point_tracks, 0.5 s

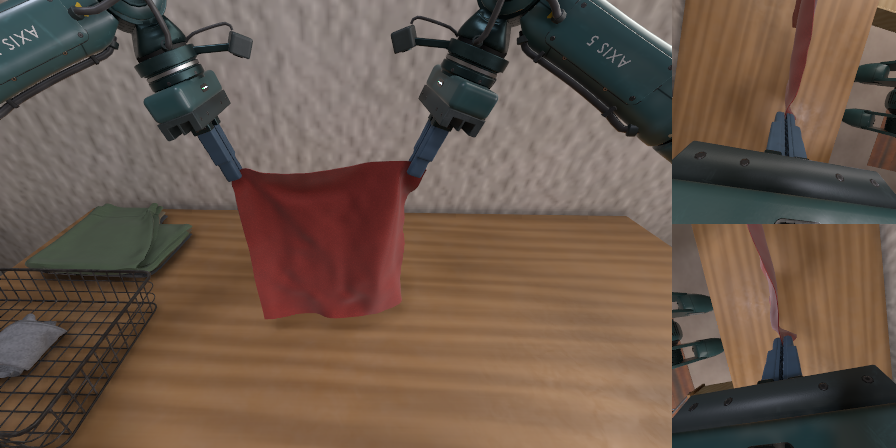R 114 -82 416, -32 75 58, 0 -61 79, 2. L -148 -77 418, 32 76 56, 0 59 -81, 2. Base. Head 0 34. Camera 1314, 0 -83 -56
0: (463.4, 77.2, 0.347)
1: (417.0, 168.6, 0.408)
2: (413.6, 161.6, 0.425)
10: (179.7, 82.1, 0.351)
11: (229.2, 172.6, 0.409)
12: (233.6, 165.8, 0.427)
base: (0.000, 0.000, 0.000)
head: (0.002, 0.600)

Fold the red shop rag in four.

0: (444.8, 80.9, 0.393)
1: (407.0, 161.0, 0.462)
2: (404.8, 154.8, 0.477)
10: (200.9, 85.1, 0.396)
11: (241.4, 164.9, 0.463)
12: (244.7, 158.1, 0.480)
